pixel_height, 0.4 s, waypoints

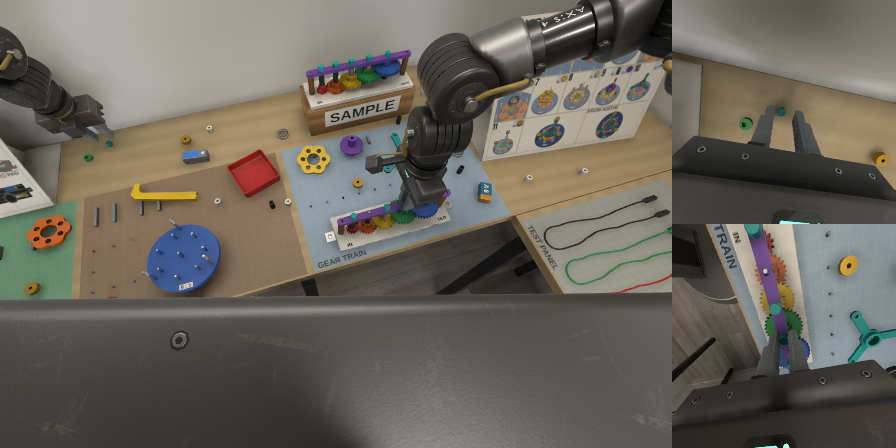R 147 547 308, 0 100 0, -29 -1 96, 13. L -587 592 520, -7 97 25, 96 0 28, 26. Base. Camera 630, 0 91 42, 100 0 0

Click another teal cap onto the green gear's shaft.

R405201076500500500487 L102137028500500500500 B500500500
